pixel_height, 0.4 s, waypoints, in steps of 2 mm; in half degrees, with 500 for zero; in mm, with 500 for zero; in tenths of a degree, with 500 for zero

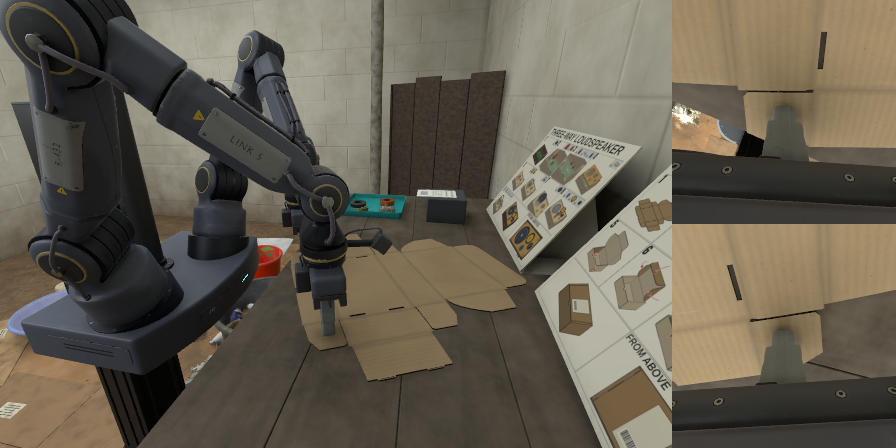R -23 345 437, 1 100 0, 15 0 -99, 0. L -84 345 706, 1 100 0, 14 0 -99, 0. Base. Camera 1219, -1 36 93, 100 3 0

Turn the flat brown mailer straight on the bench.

R302324434501520500501 L306252434500519501500 B500500500
